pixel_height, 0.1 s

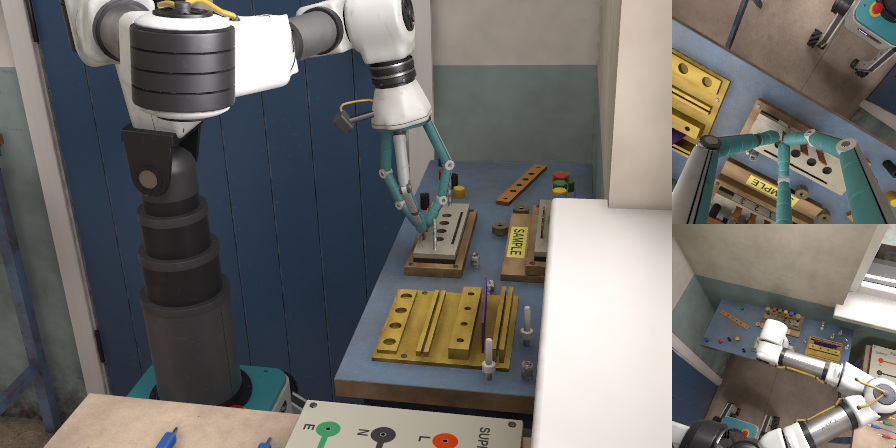R 88 512 1137, 15 99 -6, 25 2 97, 4, tips 0 -13 199, 5 3 199, -5 3 198. Base. Camera 569, -3 41 91, 100 7 0

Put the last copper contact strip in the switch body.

R421221058500500500499t500500500i490498496m511500496 B500500500
